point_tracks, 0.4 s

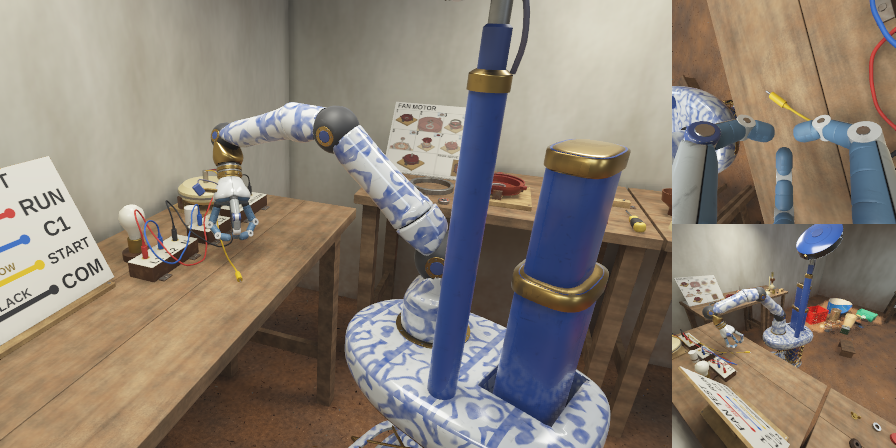R -238 37 1093, 12 98 -14, -31 17 94, 23, tips 0 -19 132, 17 10 133, -17 10 133. Base. Camera 542, 3 -92 -39
0: (230.1, 189.3, 1.110)
1: (235.5, 237.5, 1.073)
2: (233.6, 240.0, 1.113)
3: (0.000, -0.019, 0.132)
4: (0.017, 0.010, 0.133)
5: (-0.017, 0.010, 0.133)
base: (0.000, 0.000, 0.000)

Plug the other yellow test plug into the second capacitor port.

0: (230.1, 203.0, 1.120)
1: (235.2, 249.6, 1.073)
2: (234.5, 253.2, 1.113)
3: (0.000, -0.020, 0.133)
5: (-0.017, 0.011, 0.132)
